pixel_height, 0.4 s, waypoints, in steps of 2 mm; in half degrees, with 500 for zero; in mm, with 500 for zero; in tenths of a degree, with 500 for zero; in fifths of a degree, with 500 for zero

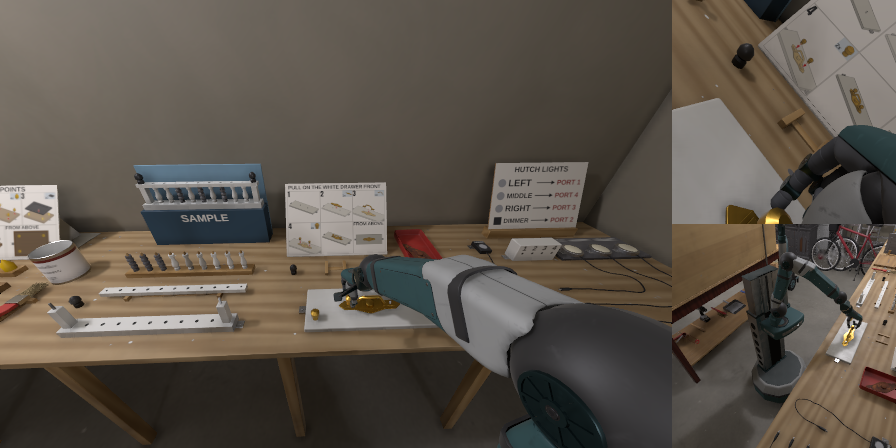R 41 547 469, 0 100 0, -27 0 96, 17, tips 12 24 124, 18 69 125, 7 45 69. Base. Head 12 31. Camera 1451, 0 52 86, 100 0 0

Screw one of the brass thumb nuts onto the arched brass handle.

R348297452500500500483t491513500i510488499m500500499 B500500500 E500501
